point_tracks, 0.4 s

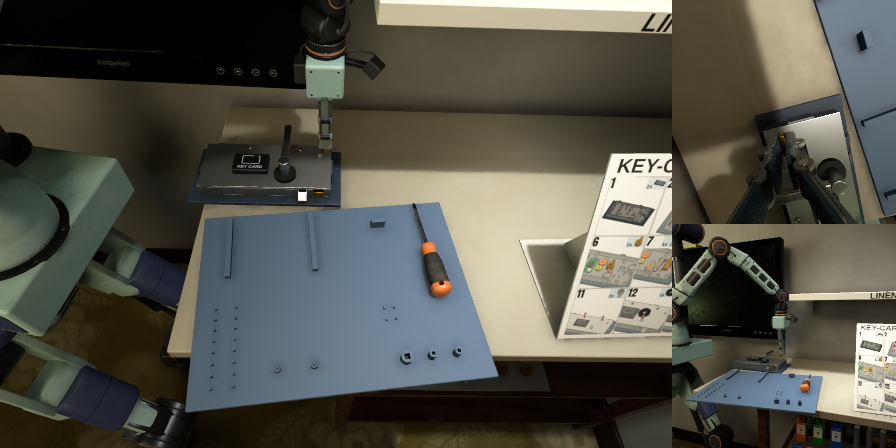R -20 -170 768, -2 58 82, -1 82 -58, 7. Base. Camera 613, 3 -59 -81
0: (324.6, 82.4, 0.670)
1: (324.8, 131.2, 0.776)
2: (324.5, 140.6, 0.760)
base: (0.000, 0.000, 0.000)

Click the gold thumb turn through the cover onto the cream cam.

0: (319.4, 87.5, 0.679)
1: (320.2, 136.6, 0.782)
2: (319.9, 143.5, 0.771)
